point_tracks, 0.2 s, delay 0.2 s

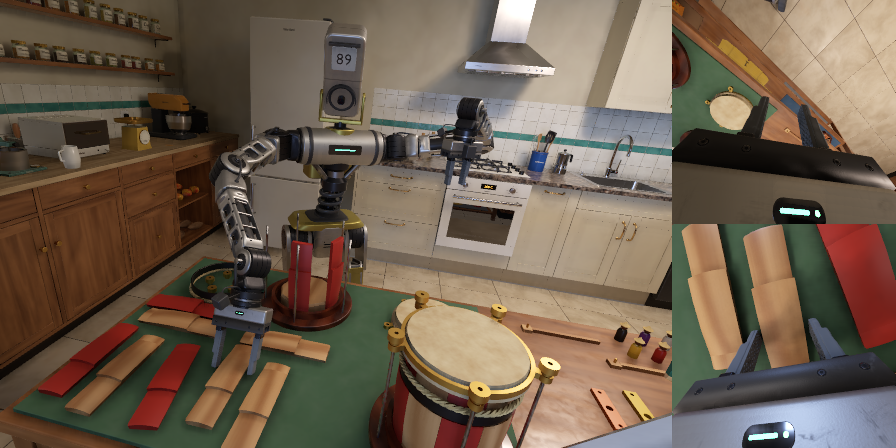R -209 288 727, -16 98 -11, -98 -15 15, 66. L 363 -132 1079, -9 93 36, 94 -4 33, 41. Base. Camera 572, 8 -93 -36
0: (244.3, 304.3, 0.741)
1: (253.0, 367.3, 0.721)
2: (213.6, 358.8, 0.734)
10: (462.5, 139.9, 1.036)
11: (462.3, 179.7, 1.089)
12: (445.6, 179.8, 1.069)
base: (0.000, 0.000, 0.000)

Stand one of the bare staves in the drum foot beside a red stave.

0: (244.6, 301.6, 0.739)
1: (248.1, 363.6, 0.720)
2: (218.9, 357.3, 0.730)
10: (461.9, 138.9, 1.035)
11: (461.1, 179.1, 1.087)
12: (444.5, 178.8, 1.066)
